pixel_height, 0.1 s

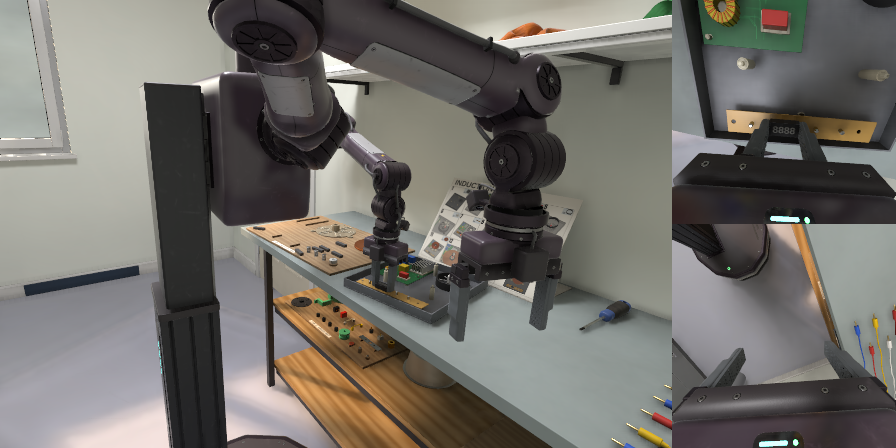R 215 253 445, 0 100 0, 97 0 25, 110. L 134 425 939, 0 100 0, 70 0 -71, 39. Base. Camera 466, 1 27 96, 100 -2 0

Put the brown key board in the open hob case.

R498323213500500500500 L382284039500499500496 B500500500
